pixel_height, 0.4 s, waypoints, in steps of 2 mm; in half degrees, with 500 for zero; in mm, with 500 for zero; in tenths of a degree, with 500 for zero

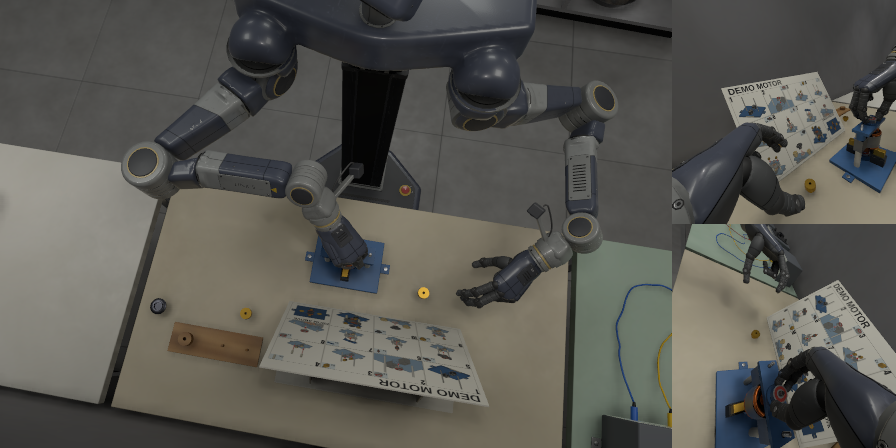R 22 1002 223, -1 100 -2, 65 0 -76, 18, tips 15 27 124, 24 60 125, 6 60 125, -10 43 56, -22 42 50. L 285 998 158, -62 78 5, 48 32 82, 72, tips 15 -3 125, 23 -90 125, 6 -90 126, -10 -41 66, -21 -39 60. Base. Camera 2010, -1 96 27, 100 1 0

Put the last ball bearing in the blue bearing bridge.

R347250503500500500499t500499500i500501500m500501500r500500500l501500500 L470279506500500500500t500501500m500500500r500500500l500500500 B501500500
